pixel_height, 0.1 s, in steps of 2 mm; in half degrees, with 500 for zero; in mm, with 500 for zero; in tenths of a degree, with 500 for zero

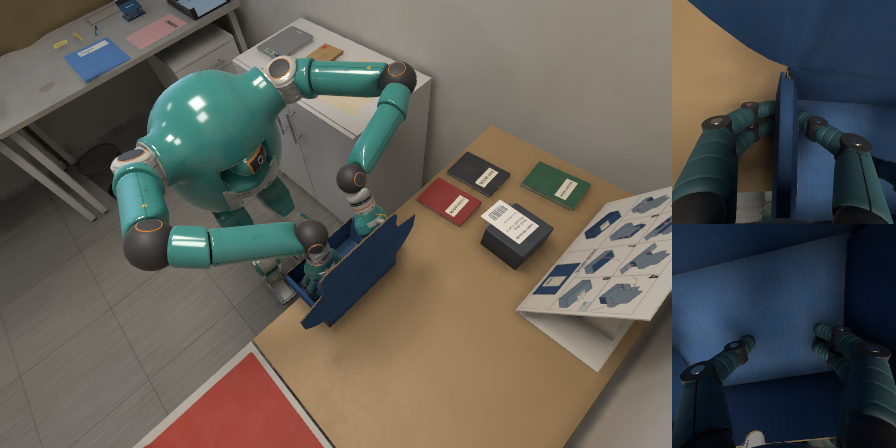R -141 858 383, 0 100 0, -82 0 -57, 64, tips 0 -41 146, 12 40 147, -12 40 147. L 13 851 448, 29 84 -45, -74 -10 -67, 20, tips 0 22 144, 12 -15 144, -12 -16 144. Base. Camera 1678, -12 83 54, 99 14 0

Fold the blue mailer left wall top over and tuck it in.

R328282406502500499501t500500500i500499500m500502501 L385254413500500500482t500480491i500509497m500511496 B500500500
